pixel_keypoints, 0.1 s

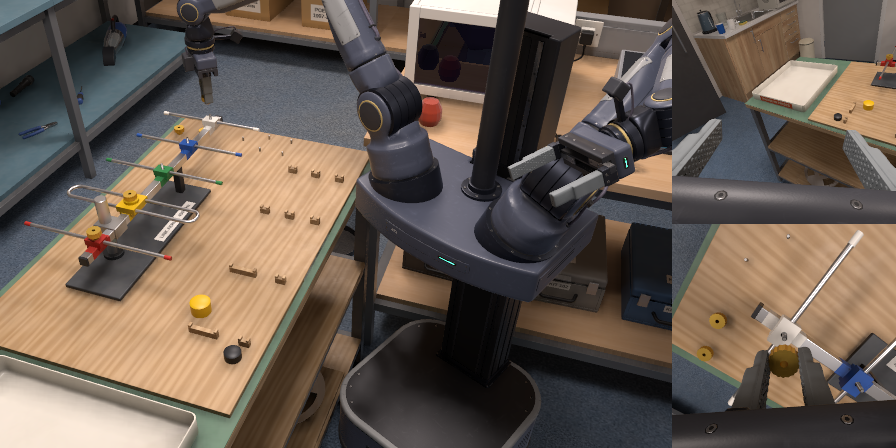R -320 -318 1650, -1 78 63, 38 58 -72, 25. L 291 -59 965, -90 43 -6, -24 -37 90, 110. Base. Camera 972, 1 -78 -62

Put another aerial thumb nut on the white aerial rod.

R368246506373310500374316511 L771385500 B500500500
